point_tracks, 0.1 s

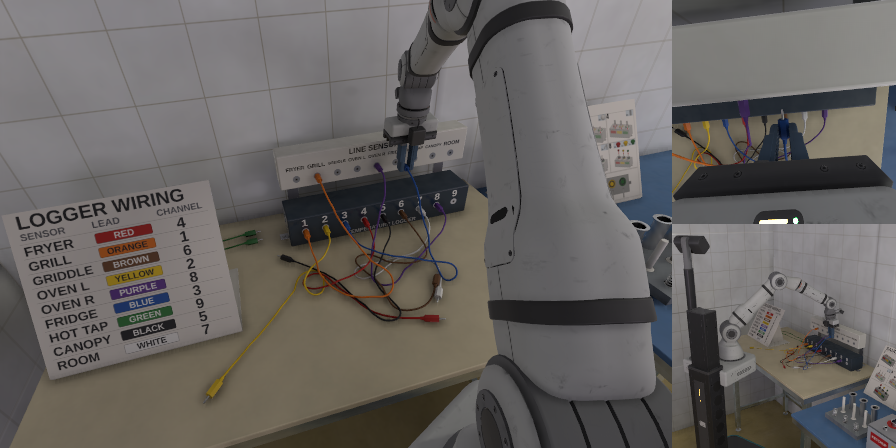R 169 -144 847, 2 74 67, 97 -19 18, 14. Base. Camera 568, -5 -81 -58
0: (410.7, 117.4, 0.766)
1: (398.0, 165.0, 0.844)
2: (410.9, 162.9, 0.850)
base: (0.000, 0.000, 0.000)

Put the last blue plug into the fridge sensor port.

0: (407.7, 121.2, 0.775)
1: (398.0, 167.5, 0.854)
2: (405.6, 166.2, 0.857)
